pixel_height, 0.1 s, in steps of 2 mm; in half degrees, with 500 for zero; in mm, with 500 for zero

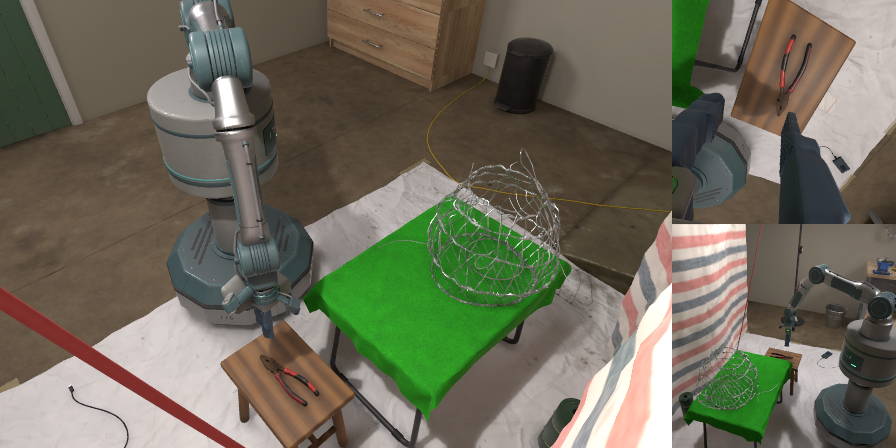R -156 923 649, 0 100 -1, -64 -1 -77, 70. Camera 1394, 0 67 74, 100 0 0

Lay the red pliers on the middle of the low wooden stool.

R267321242502500499500
